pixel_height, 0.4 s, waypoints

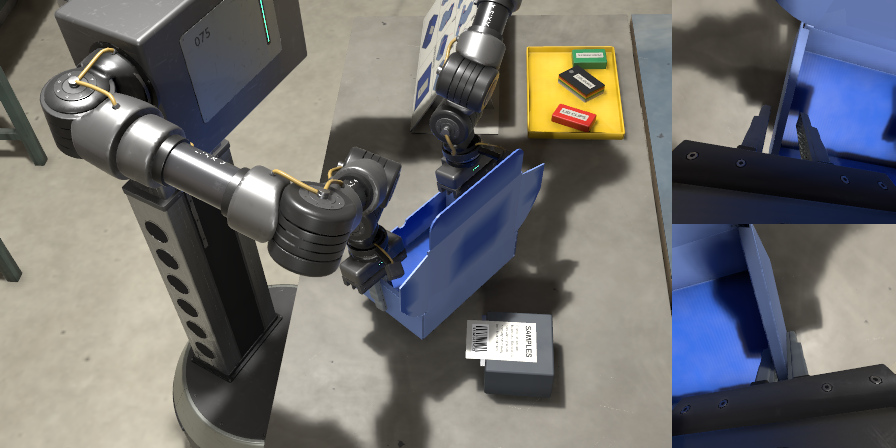R -41 1194 872, 13 98 -16, -72 -1 -69, 8. L 134 1157 1041, 15 98 -15, -72 0 -70, 34. Base. Camera 1259, -8 75 66, 99 11 0

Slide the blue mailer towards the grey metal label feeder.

R385311028501500499497 L473208102 B500500500
